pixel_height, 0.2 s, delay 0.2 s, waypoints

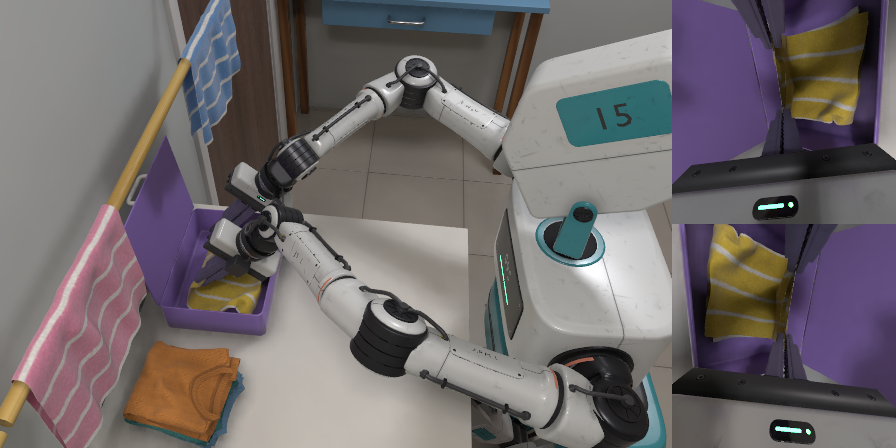R -242 963 856, -66 75 1, -75 -66 9, 3. L -258 963 732, -64 75 15, 75 66 -9, 2. Base. Camera 1054, 0 74 67, 100 0 0

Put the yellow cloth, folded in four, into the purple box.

R230235073498500485502 L214283073498500485499 B500500500
